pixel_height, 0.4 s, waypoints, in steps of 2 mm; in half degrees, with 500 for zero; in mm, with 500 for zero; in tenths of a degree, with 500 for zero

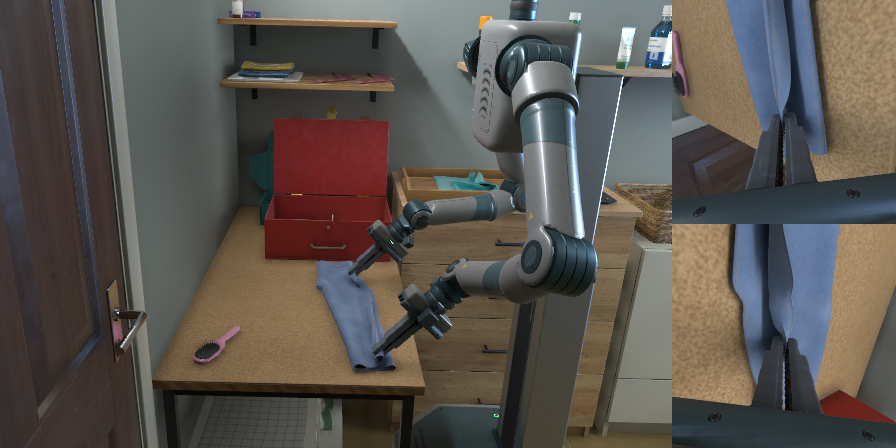R 69 735 1613, -70 71 -4, -71 -71 -5, 4. L 118 735 1180, -70 71 -4, 71 70 4, 4. Base. Camera 1548, 1 34 94, 100 -2 0

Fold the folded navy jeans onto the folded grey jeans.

R353274407500500500498 L380355406500500500497 B500500500
